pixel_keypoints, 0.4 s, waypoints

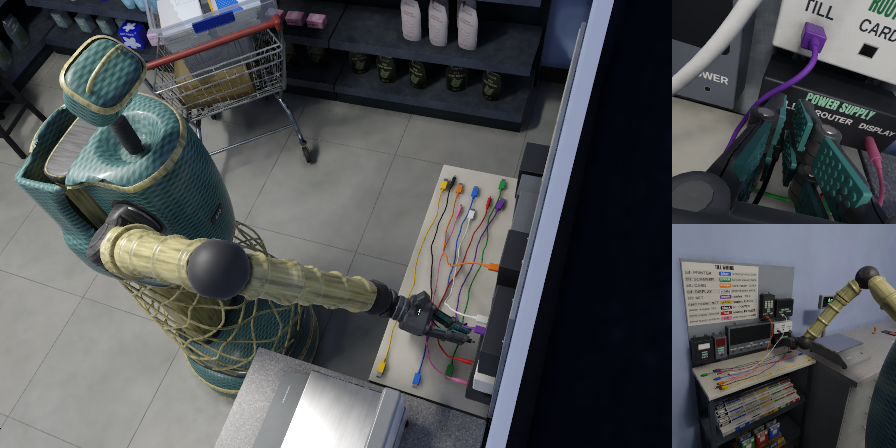R 304 269 1464, 92 39 -4, -36 81 -46, 10. Base. Camera 1503, -15 -54 -83

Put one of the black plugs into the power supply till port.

R583637497630659495628671498 B500500500
